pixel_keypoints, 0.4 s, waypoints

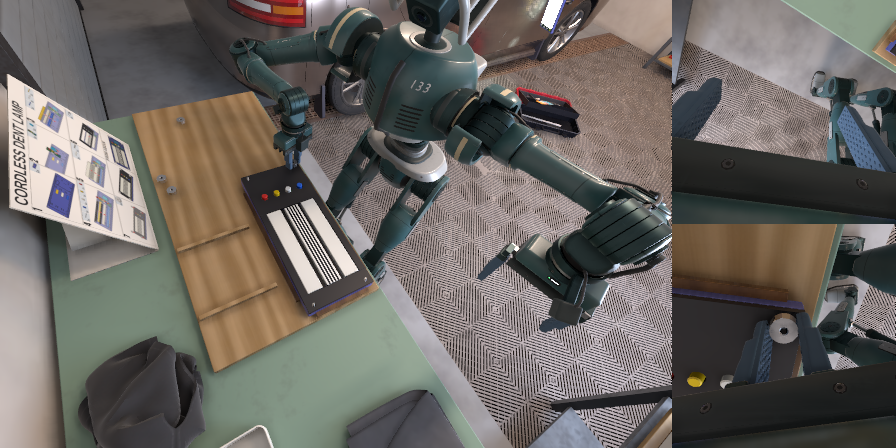R -131 -190 943, -12 56 82, 64 -59 50, 25. L 305 126 525, -12 56 82, -69 -64 34, 110. Base. Camera 1564, 12 -56 -82

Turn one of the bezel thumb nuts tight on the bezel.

R457359500456417494457396506 L729561499645569500712652500 B500500500
